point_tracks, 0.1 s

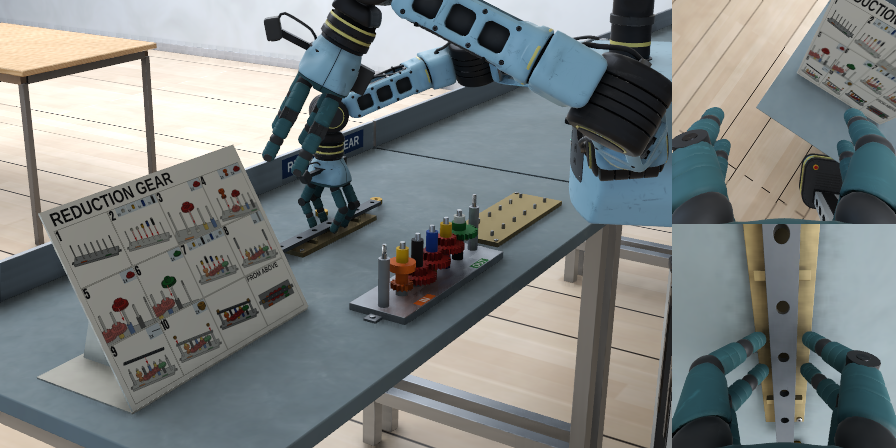R -14 -6 2109, 0 94 34, -82 -19 54, 34, tips 19 -25 131, 19 25 131, -19 25 131, -19 -24 131. L -55 -97 1258, -47 83 31, 3 -34 94, 112, tips 19 66 131, 19 -66 131, -19 -66 131, -19 66 131. Base. Camera 733, 0 -94 -34
0: (327.8, 162.4, 2.069)
1: (339.1, 222.8, 2.095)
2: (316.9, 217.6, 2.124)
3: (0.019, -0.025, 0.131)
4: (0.019, 0.025, 0.131)
5: (-0.019, 0.025, 0.131)
6: (-0.019, -0.024, 0.131)
10: (335.9, 53.1, 1.220)
11: (292.2, 127.8, 1.320)
12: (284.9, 157.1, 1.196)
13: (0.019, 0.066, 0.131)
14: (0.019, -0.066, 0.131)
15: (-0.019, -0.066, 0.131)
16: (-0.019, 0.066, 0.131)
base: (0.000, 0.000, 0.000)

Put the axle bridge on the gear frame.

0: (327.9, 162.8, 2.070)
1: (337.2, 222.7, 2.098)
2: (319.1, 218.5, 2.122)
3: (0.019, -0.020, 0.131)
4: (0.019, 0.019, 0.131)
5: (-0.019, 0.020, 0.131)
6: (-0.019, -0.020, 0.132)
10: (335.9, 53.1, 1.221)
11: (292.2, 127.7, 1.320)
12: (284.8, 157.1, 1.196)
